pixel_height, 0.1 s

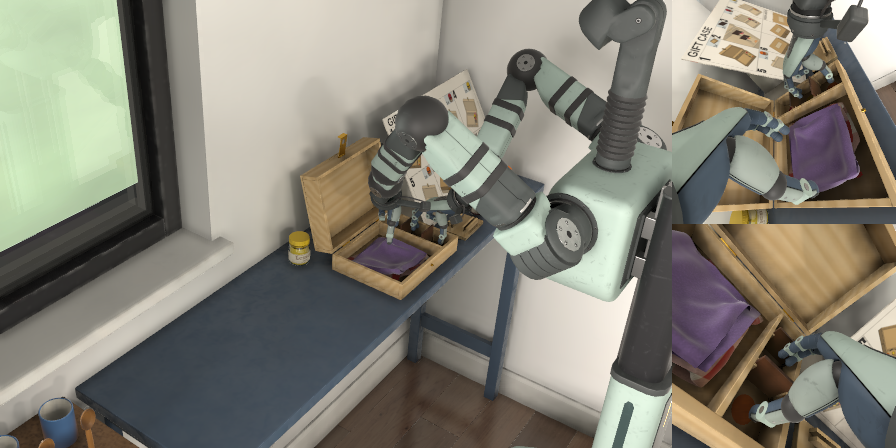R 248 1078 1673, -11 99 5, -76 -12 64, 62, tips 13 2 105, 20 76 106, 5 77 105, -9 34 55. L 146 988 1538, 1 100 -1, -14 -1 -99, 62, tips 12 -2 104, 20 -76 105, 5 -77 105, -9 -34 55. Base. Camera 1119, 1 54 84, 100 -2 0

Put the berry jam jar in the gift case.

R428227053t500500500i500500500m500500500r500500500 L390229132500500500499t500499500i500501500m500500500r500500500 B500500500
